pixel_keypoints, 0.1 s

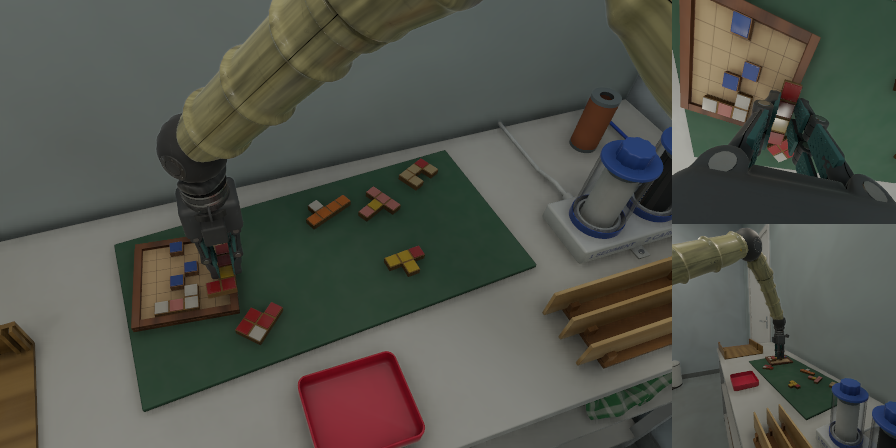R -177 53 810, -1 64 77, 96 -21 19, 21. Camera 735, 1 -64 -77

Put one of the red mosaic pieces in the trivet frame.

R366482506369559507392553504
